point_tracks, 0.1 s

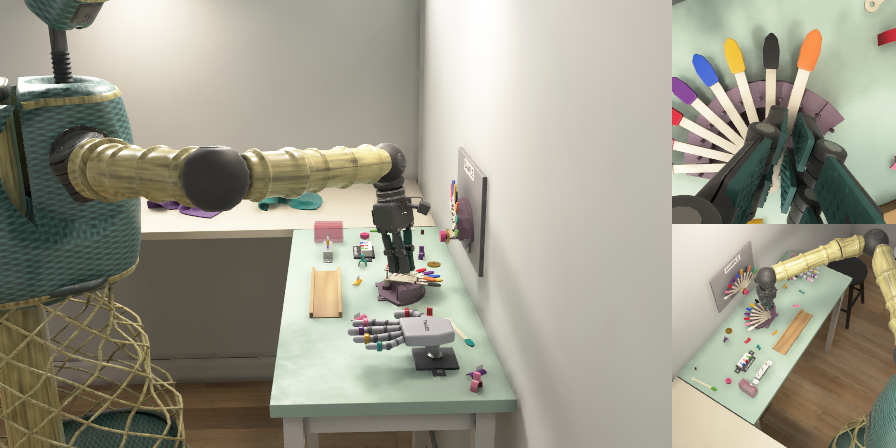R 146 90 1671, 16 97 20, -60 25 -76, 8. Camera 677, -2 -95 -31
0: (392.4, 211.1, 1.647)
1: (403.4, 261.4, 1.681)
2: (396.8, 265.0, 1.660)

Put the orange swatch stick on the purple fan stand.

0: (392.3, 212.7, 1.648)
1: (403.0, 263.1, 1.681)
2: (397.1, 266.4, 1.662)
